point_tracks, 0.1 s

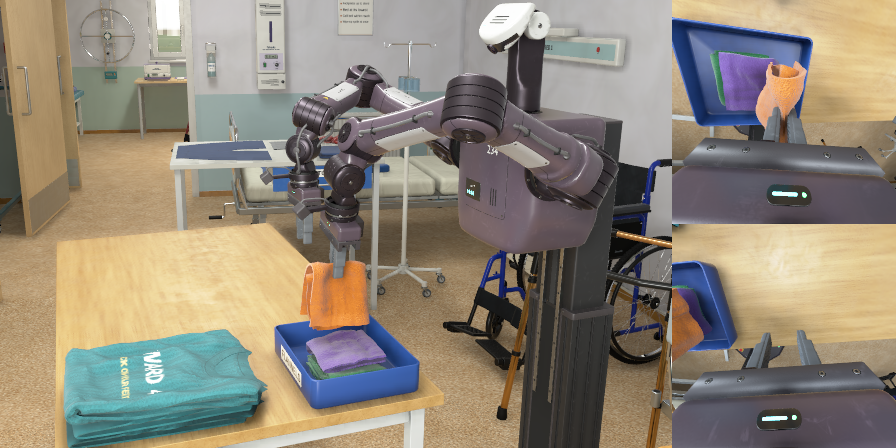R -74 28 1718, 0 96 26, -35 -25 90, 36. L 1 93 1493, -7 90 44, -34 -44 83, 9. Base. Camera 1530, 0 -96 -27
0: (302.8, 184.6, 1.686)
1: (307.2, 238.1, 1.692)
2: (299.7, 231.8, 1.743)
10: (339.8, 215.7, 1.440)
11: (333.0, 265.4, 1.505)
12: (337.9, 272.4, 1.480)
base: (0.000, 0.000, 0.000)

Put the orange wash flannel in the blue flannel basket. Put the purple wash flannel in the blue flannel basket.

0: (302.8, 184.7, 1.685)
1: (307.1, 238.2, 1.692)
2: (299.6, 231.8, 1.743)
10: (341.8, 226.9, 1.435)
11: (333.6, 274.3, 1.505)
12: (337.7, 281.1, 1.485)
